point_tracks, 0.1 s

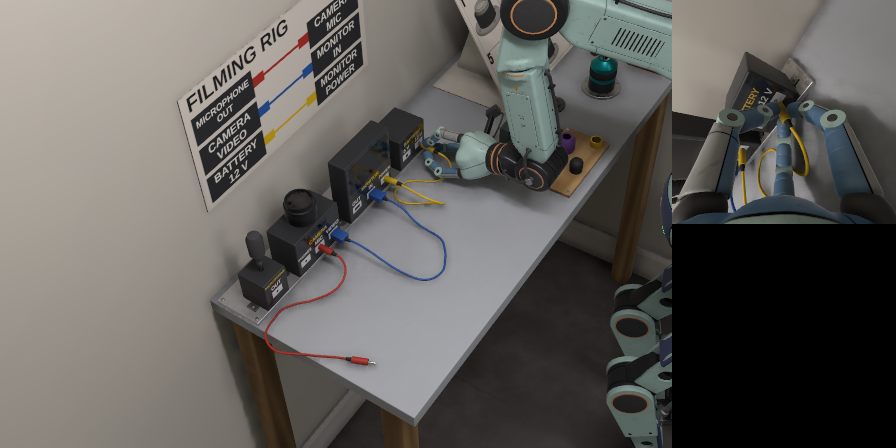R 187 -147 1868, -71 -16 68, 38 73 57, 9, tips 0 -13 146, 11 6 146, -10 6 146. Base. Camera 1309, -9 -68 -73
0: (480.5, 155.2, 1.785)
1: (428.2, 142.5, 1.859)
2: (433.0, 153.8, 1.876)
3: (0.000, -0.013, 0.146)
4: (0.011, 0.006, 0.146)
5: (-0.010, 0.006, 0.146)
base: (0.000, 0.000, 0.000)

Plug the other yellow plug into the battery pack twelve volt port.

0: (480.3, 155.1, 1.785)
1: (428.9, 144.3, 1.862)
2: (432.2, 152.2, 1.874)
3: (0.000, -0.002, 0.141)
4: (-0.002, -0.001, 0.139)
5: (0.002, -0.001, 0.139)
